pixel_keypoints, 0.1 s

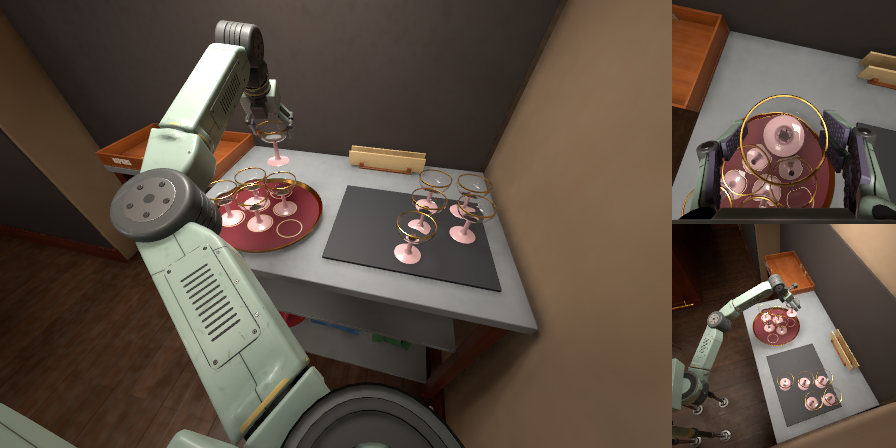R -180 -269 700, 1 29 96, 100 0 -1, 89. Camera 507, 0 -72 -69

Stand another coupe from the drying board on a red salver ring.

R427341563422382553455382554
